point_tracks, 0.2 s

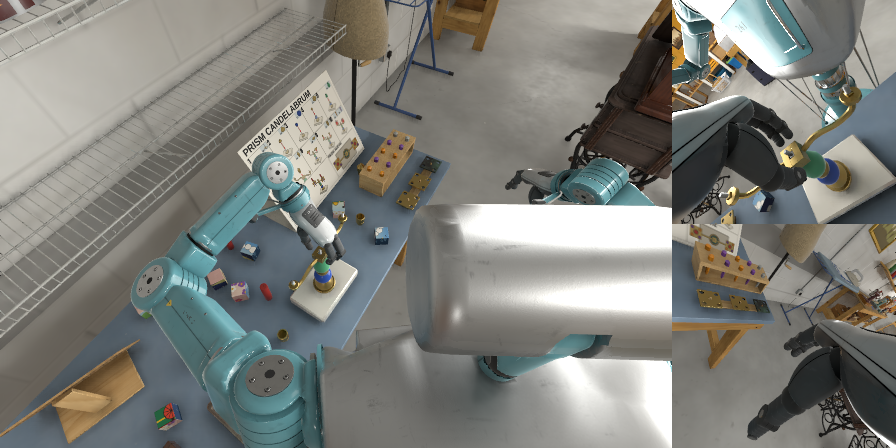R 451 -50 832, 3 56 83, -9 -82 56, 96, tips 15 -12 123, 21 106 124, 4 106 125. L -36 62 768, 2 56 83, -85 -43 31, 42, tips 15 -18 124, 24 -75 125, 7 -75 125. Base. Camera 875, -3 -56 -83
0: (542.7, 169.0, 0.732)
1: (529.1, 222.3, 0.799)
2: (510.2, 184.8, 0.864)
3: (0.015, -0.012, 0.123)
4: (0.021, 0.106, 0.124)
5: (0.004, 0.106, 0.125)
10: (315.3, 220.6, 0.668)
11: (307.9, 244.4, 0.778)
12: (330.6, 256.8, 0.758)
13: (0.015, -0.018, 0.124)
14: (0.024, -0.075, 0.125)
15: (0.007, -0.075, 0.125)
base: (0.000, 0.000, 0.000)

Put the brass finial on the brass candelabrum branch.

0: (542.8, 169.0, 0.732)
1: (529.1, 222.3, 0.799)
2: (510.3, 184.7, 0.864)
10: (314.7, 204.7, 0.649)
11: (306.8, 231.7, 0.758)
12: (330.7, 243.4, 0.739)
14: (0.024, -0.074, 0.125)
